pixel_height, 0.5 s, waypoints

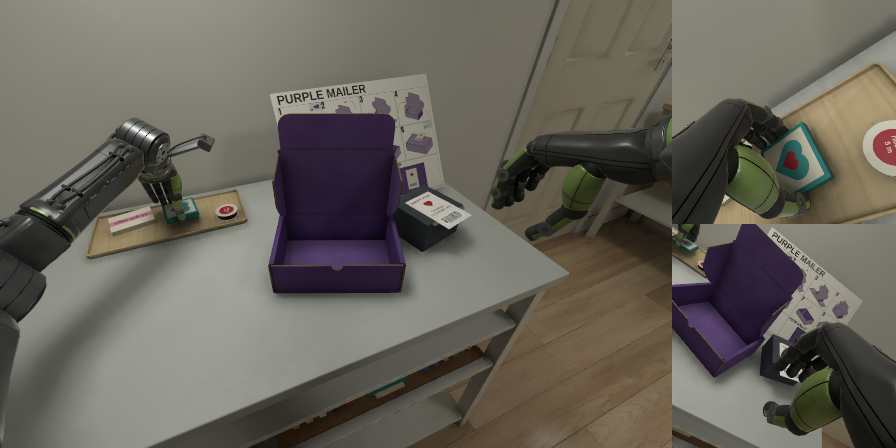R 220 222 309, -16 97 19, -40 -24 88, 36, tips 15 21 125, 21 72 126, 4 72 125, -13 72 122, -28 75 109. L -366 416 607, 0 100 -2, 49 -2 -87, 66, tips 16 -5 124, 21 -86 126, 4 -86 126, -13 -86 122, -27 -83 109. Base. Head 13 37. Camera 457, 0 61 79, 100 0 0

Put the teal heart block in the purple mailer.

R518213235500500500501t500500500m500500500r500500500l500499501 L169181108499500500485t500487500i500507500m500505500r500501500l500500500 B500500500 E500500
